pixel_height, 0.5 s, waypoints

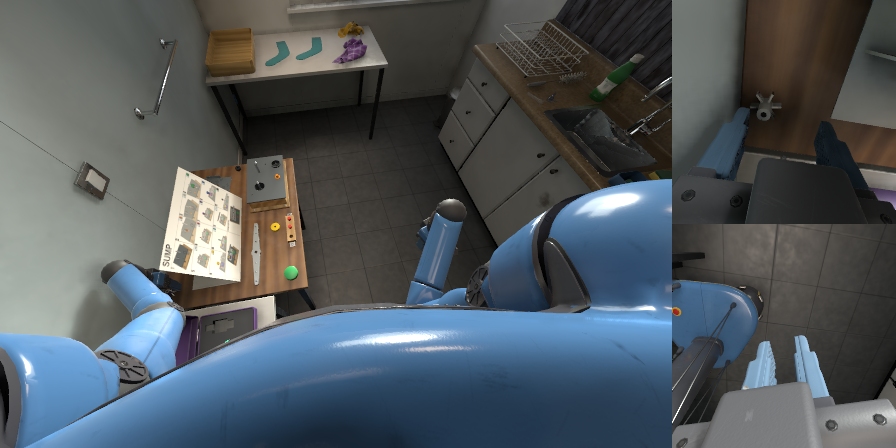R 322 775 327, 0 100 0, 87 0 49, 22. L -646 891 189, 0 100 0, 99 0 17, 66. Base. Camera 952, 0 89 47, 100 0 0

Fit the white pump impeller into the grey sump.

R423242177 L172289030500499500500
